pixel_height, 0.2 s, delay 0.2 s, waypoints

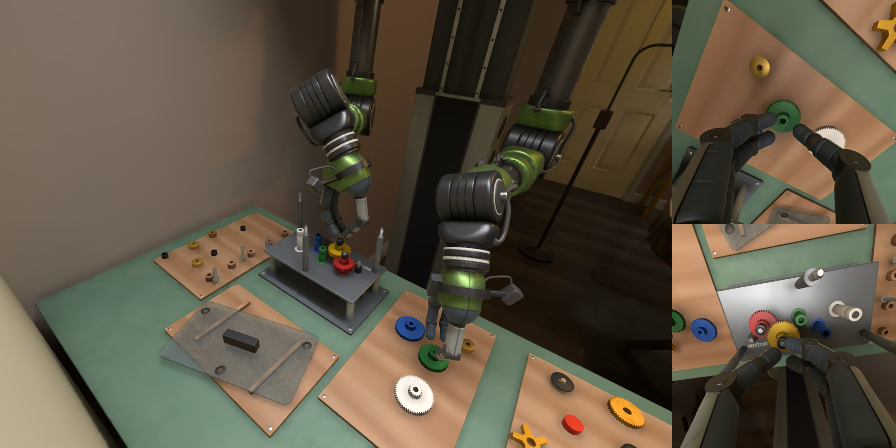R 31 321 495, 0 100 0, -75 0 66, 3, tips 0 -11 145, 12 9 147, -12 9 147. L 191 411 317, 0 100 1, -14 1 -99, 18, tips 0 18 145, 12 -16 146, -12 -16 146. Base. Camera 459, 3 53 85, 100 -6 0

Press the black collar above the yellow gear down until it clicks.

R341232128501500500497t500508499i500493499m500493499 L439341048500500500499t500500500i500500500m500500500 B500500500
